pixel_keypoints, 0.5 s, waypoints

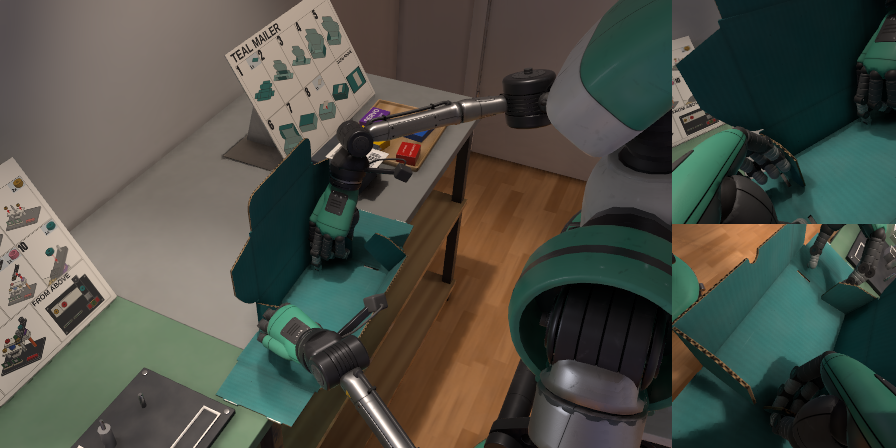R 17 44 1297, 9 57 82, -45 76 -47, 0, tips 16 44 124, 22 56 120, 3 59 115, -12 106 121, -27 89 109. L -59 184 1117, 3 37 93, 76 60 -26, 50, tips 15 -14 124, 21 -79 125, 4 -80 125, -12 -80 122, -27 -82 109. Base. Camera 1635, -1 -77 -64

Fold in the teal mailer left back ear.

R500486510510532509505544510t504528485i499490495m502490496r499505499l500499500 L464590547479637545447610537t500500500i501501500r500500500l500499500 B500500500
